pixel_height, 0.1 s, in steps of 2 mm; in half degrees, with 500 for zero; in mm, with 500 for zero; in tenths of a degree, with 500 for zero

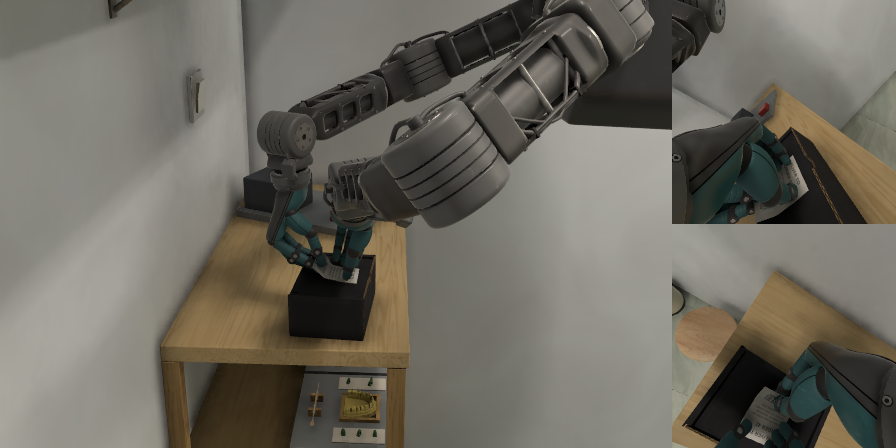R -38 519 1196, 64 76 -9, -75 65 16, 0, tips 15 40 124, 21 50 125, 4 51 125, -12 47 122. L 18 521 1186, -21 97 12, -18 8 -98, 25, tips 15 -27 125, 21 -67 125, 4 -67 125, -12 -68 122. Base. Camera 1473, 0 35 94, 100 1 0

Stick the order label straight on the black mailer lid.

R315261477t502515494i499494498m500496498r500500500 L349266475500500500501t500500500i500500500m500500500r500500500 B500500500
